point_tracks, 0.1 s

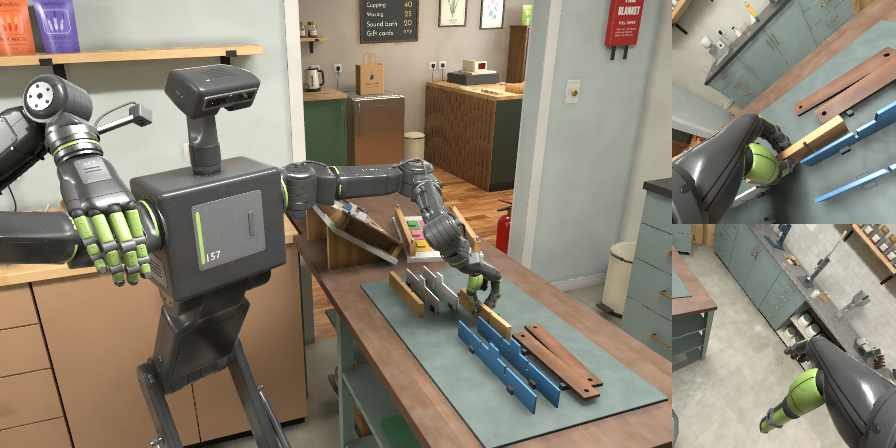R -286 44 710, 3 93 37, 65 26 -72, 96, tips 15 -12 123, 21 106 124, 4 106 125, -13 107 122, -28 104 102. L 334 190 1211, 3 93 36, -95 14 -29, 7, tips 15 -36 124, 23 -58 125, 7 -58 125, -10 -40 60, -21 -40 54. Base. Camera 687, -3 -93 -36
0: (105.8, 169.8, 0.666)
1: (108.0, 243.5, 0.752)
2: (139.0, 270.1, 0.669)
3: (0.015, -0.012, 0.123)
4: (0.021, 0.106, 0.124)
5: (0.004, 0.106, 0.125)
6: (-0.013, 0.107, 0.122)
7: (-0.028, 0.104, 0.102)
10: (484.5, 258.2, 1.168)
11: (475.6, 306.8, 1.207)
12: (485.7, 304.7, 1.214)
13: (0.015, -0.036, 0.124)
14: (0.023, -0.058, 0.125)
15: (0.007, -0.058, 0.125)
16: (-0.010, -0.040, 0.060)
17: (-0.021, -0.040, 0.054)
base: (0.000, 0.000, 0.000)

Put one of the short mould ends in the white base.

0: (105.7, 169.9, 0.666)
1: (107.9, 243.6, 0.752)
2: (138.8, 270.2, 0.668)
10: (485.8, 244.1, 1.156)
11: (478.0, 293.4, 1.196)
12: (485.6, 291.8, 1.201)
13: (0.017, -0.057, 0.116)
14: (0.021, -0.047, 0.121)
15: (0.005, -0.047, 0.120)
16: (-0.010, -0.041, 0.057)
17: (-0.021, -0.041, 0.052)
